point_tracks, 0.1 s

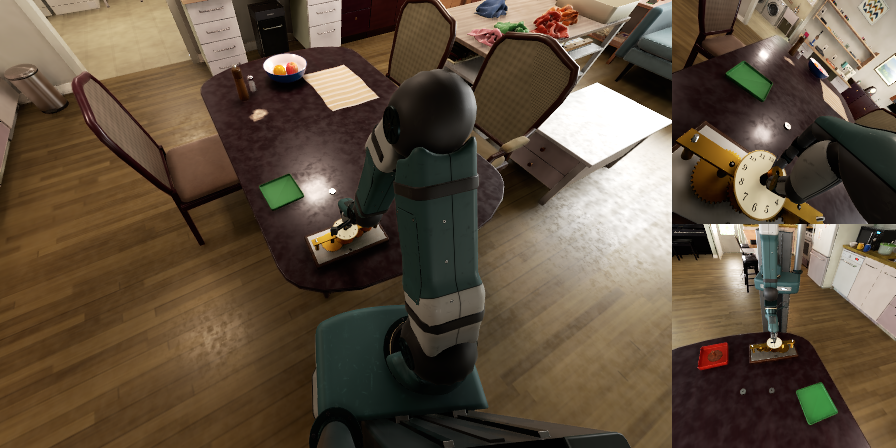R 33 -5 874, 0 54 84, -27 -81 52, 4, tips 15 33 124, 16 59 125, 6 45 63. Base. Camera 863, 0 -54 -84
0: (345.8, 199.7, 0.773)
1: (345.7, 224.4, 0.868)
2: (343.6, 218.6, 0.880)
3: (0.015, 0.033, 0.124)
4: (0.016, 0.059, 0.125)
5: (0.006, 0.045, 0.063)
base: (0.000, 0.000, 0.000)

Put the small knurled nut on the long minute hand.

0: (345.6, 199.7, 0.773)
1: (345.5, 223.9, 0.869)
2: (343.8, 219.1, 0.879)
4: (0.016, 0.060, 0.125)
5: (0.006, 0.045, 0.062)
